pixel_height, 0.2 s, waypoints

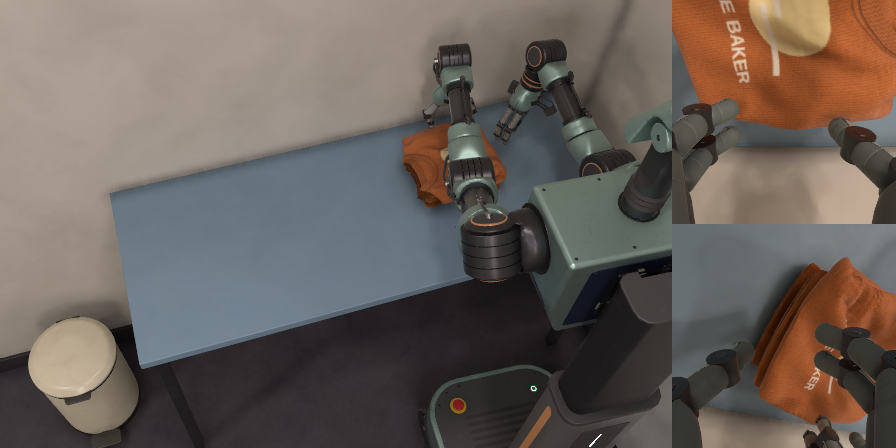R 448 1476 1253, -20 97 -17, -61 -26 -75, 45, tips 0 -31 145, 12 31 147, -12 31 147. L 299 1479 1291, 8 99 8, -98 9 -16, 66, tips 0 43 146, 12 -41 147, -12 -41 146. Base. Camera 1616, 1 84 55, 100 -1 0

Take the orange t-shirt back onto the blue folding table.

R509131141499494496498t500502500i500498500m500498500 L451118138499484498491t500493499i500505500m500506499 B500500500
